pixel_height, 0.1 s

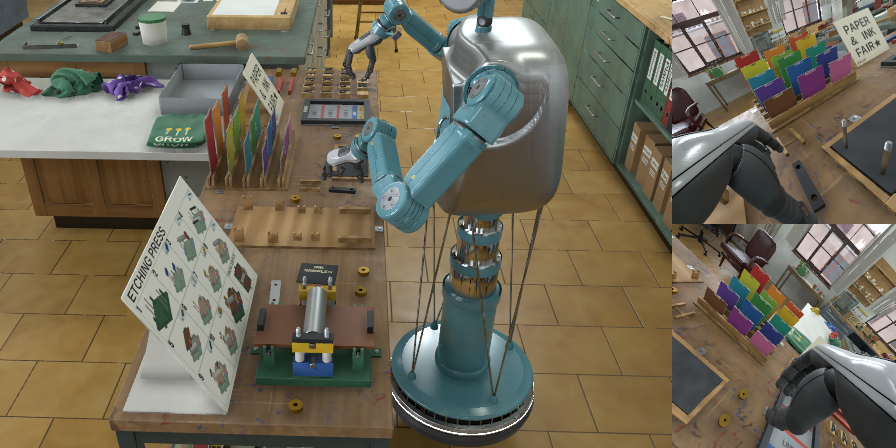R 76 739 2055, 0 100 0, -100 0 4, 27, tips 14 26 124, 21 68 125, 4 68 125. L 18 903 1681, 5 94 34, 99 0 -15, 61, tips 15 5 124, 15 -98 126, 6 -44 74. Base. Camera 949, 0 53 85, 100 0 0

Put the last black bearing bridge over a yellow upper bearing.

R359074210500500500501t500500500i500500500m500500500 L341177043500500500499i500500500m500500500
